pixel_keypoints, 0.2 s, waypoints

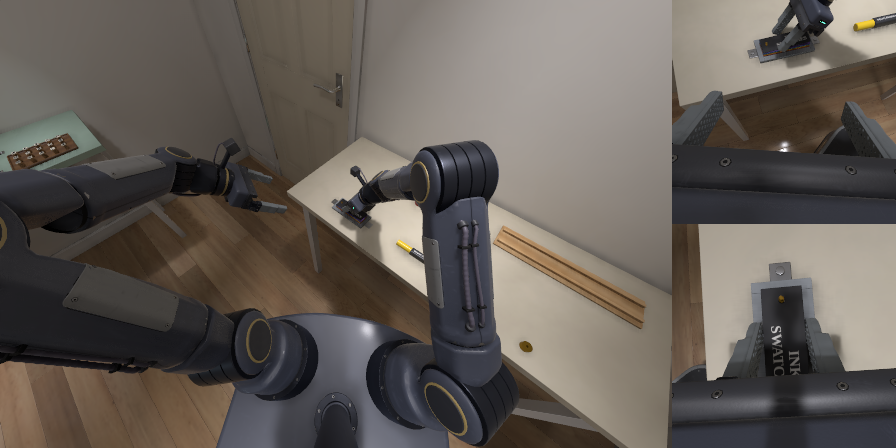R 49 -68 830, -41 17 90, 67 -61 42, 39. L -167 -81 601, 66 10 74, 46 73 -51, 110. Base. Camera 683, 0 -56 -83

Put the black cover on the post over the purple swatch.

R529457500506480496518462503 L392437501 B500500500
